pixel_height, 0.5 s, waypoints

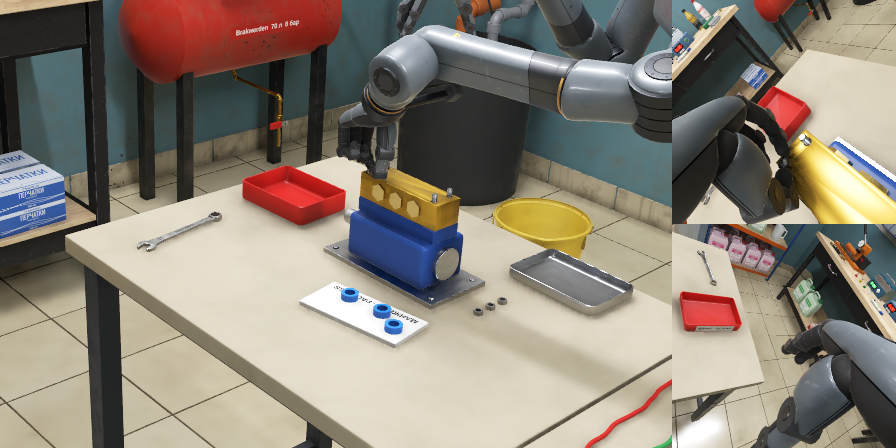R 207 525 1915, 0 100 0, -100 0 3, 96, tips 17 -13 122, 29 106 123, 6 107 125, -18 107 121. L 85 648 1556, 1 100 -1, 44 -1 -90, 4, tips 17 -32 107, 25 -60 109, 6 -43 74, -13 -40 66. Base. Camera 787, 2 43 90, 100 -5 0

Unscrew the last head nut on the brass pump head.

R437032263 L368171141501556500496t502486493i499516490m500500497r500500497 B500500500
